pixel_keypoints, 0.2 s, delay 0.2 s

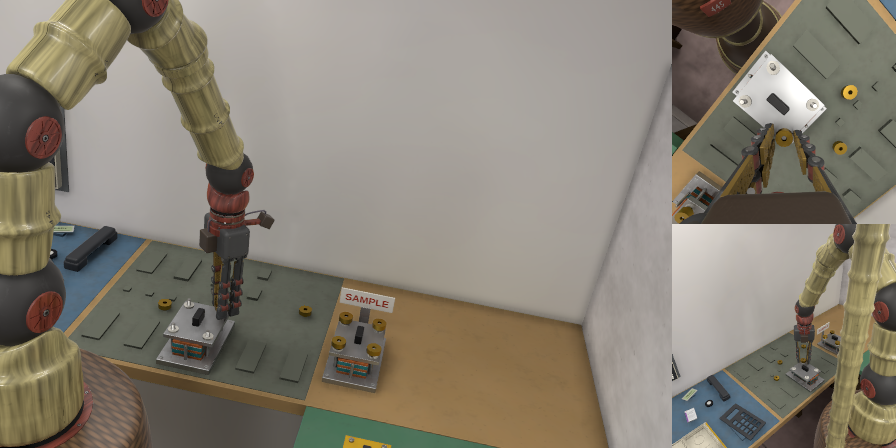R -219 151 1386, -12 88 46, -56 -44 70, 31. Base. Camera 883, 12 -88 -47

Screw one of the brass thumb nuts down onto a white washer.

R390535500393622505380609495 B500500500
